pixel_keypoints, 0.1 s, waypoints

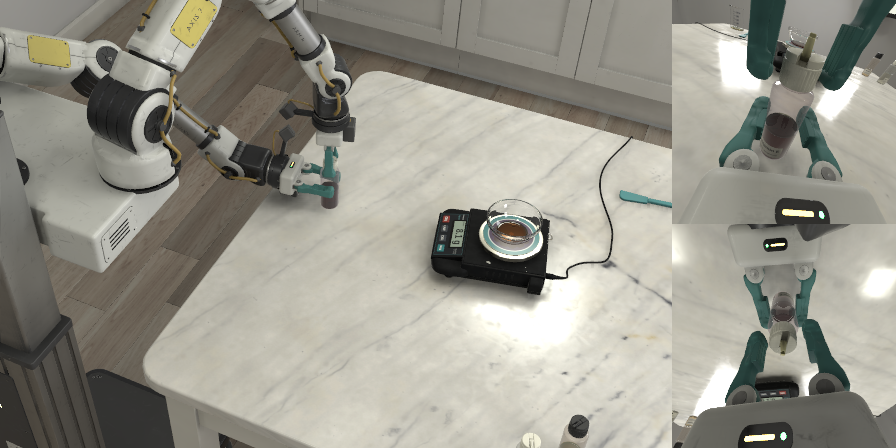R -11 -118 1795, -1 72 69, 10 -69 72, 39. L -12 -78 1832, 96 24 -17, -29 66 -69, 29. Camera 1265, 1 -72 -69

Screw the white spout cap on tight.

R494329500495415504492395496 L434417500490449502496428498
